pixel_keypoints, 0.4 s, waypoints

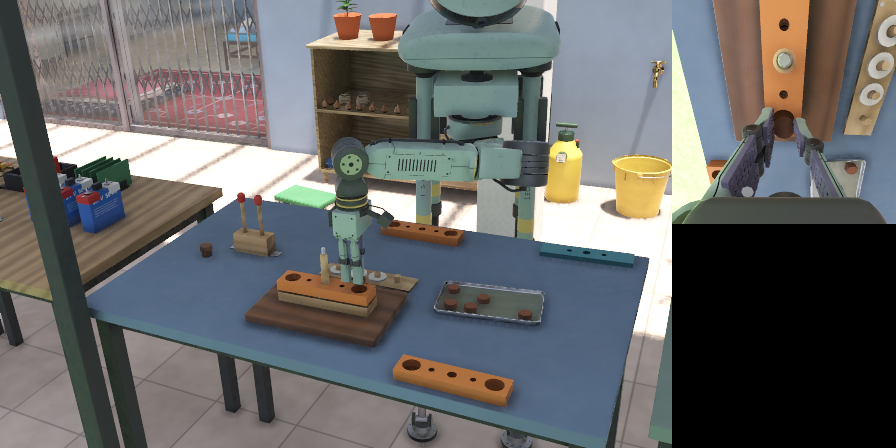R 40 97 1502, 6 91 42, 41 -40 82, 24. Base. Camera 826, -6 -91 -42

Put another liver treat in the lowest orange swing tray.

R517495502515580503522568500 B500500500
